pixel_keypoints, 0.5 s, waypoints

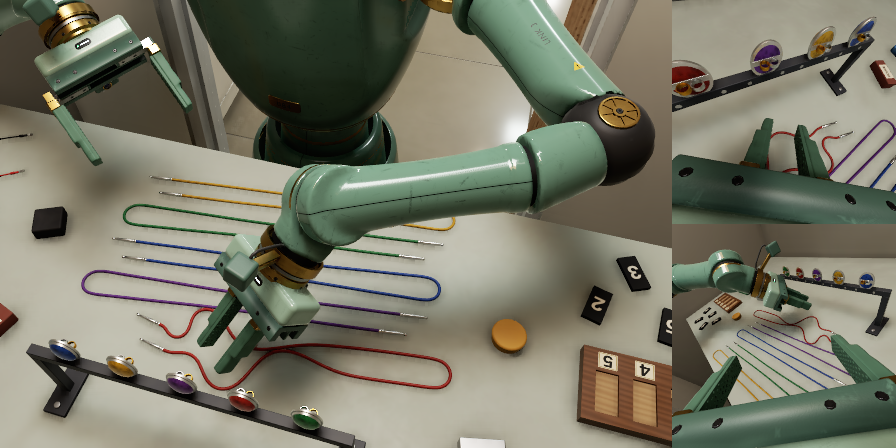R -229 -113 712, 58 82 -5, -80 55 -24, 110. L -128 137 669, -58 75 31, -59 -65 47, 28. Camera 699, 0 -59 -81

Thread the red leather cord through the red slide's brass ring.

R246231500351313500254398500 L438596534370686531391734532
